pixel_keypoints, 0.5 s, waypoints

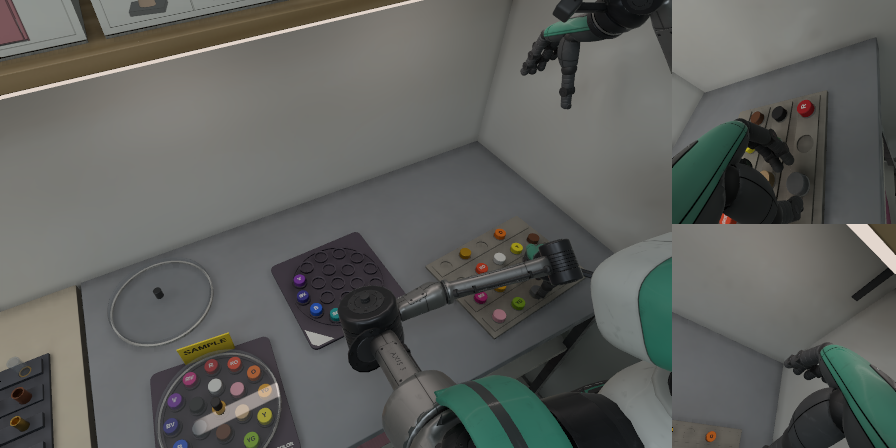R 366 -243 751, 3 68 73, -24 -71 67, 96, tips 15 -12 123, 21 106 124, 4 106 125, -13 107 122, -28 104 102. L 436 130 915, 3 68 74, -44 67 -60, 33, tips 14 -23 124, 24 -71 125, 7 -71 125, -10 -40 66, -22 -39 60. Base. Camera 821, -3 -68 -73

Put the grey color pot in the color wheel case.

R734184499727316500690267500 L720543516t500500500i500500500m499500500l500500500 B500500500
